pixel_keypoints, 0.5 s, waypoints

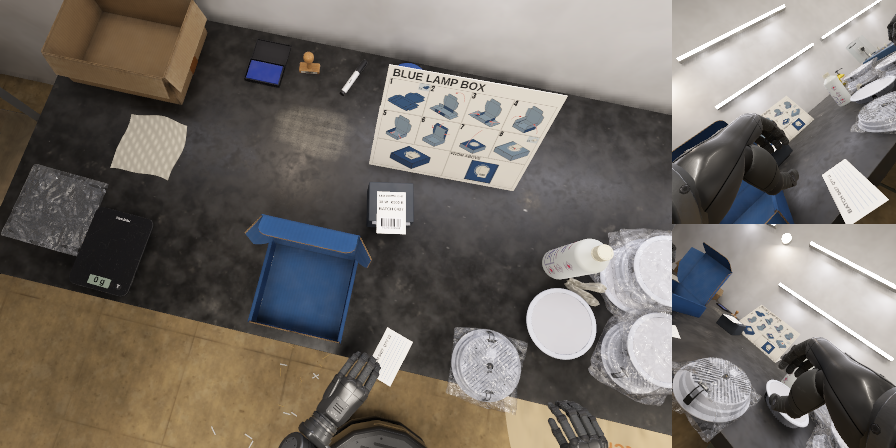R 482 424 897, -15 -47 87, -17 -86 -49, 40, tips 15 19 125, 21 74 126, 4 74 125, -13 75 121, -27 77 109. L 71 334 918, 42 -33 84, -47 71 52, 40, tips 15 -19 124, 21 -74 125, 4 -75 125, -12 -75 122, -27 -77 109. Base. Camera 1113, 0 -23 -97

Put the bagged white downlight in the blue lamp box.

R746866520708803517712778509t500494500i500507500m500507500r500506500l501505500 L520789513533740512549718503t500507500i500493500m500493500r500493500l500495500 B500500500
